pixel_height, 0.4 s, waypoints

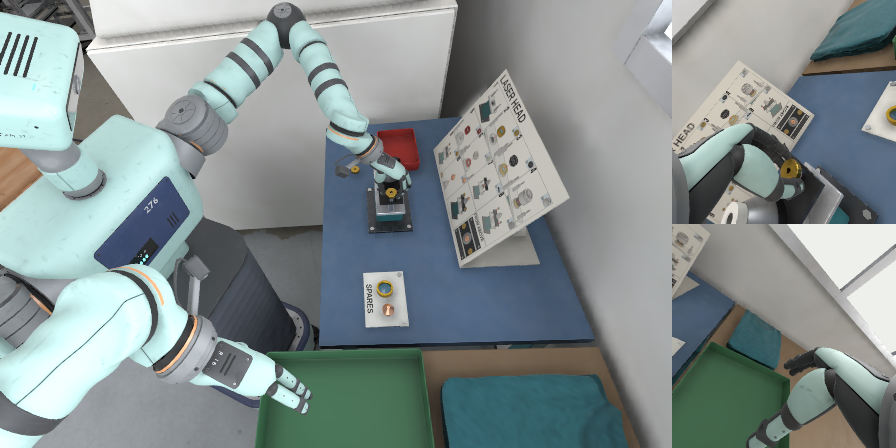R -134 450 83, 0 100 0, 91 0 -41, 81, tips 13 -10 103, 18 89 104, 3 90 105. L 61 643 531, 0 100 0, -97 0 24, 22, tips 12 -21 105, 18 -55 106, 3 -56 106. Base. Camera 801, -9 82 57, 99 11 0

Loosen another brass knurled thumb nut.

R268380351 L391191158501430500484t502483495i499513496m500505498 B500500500
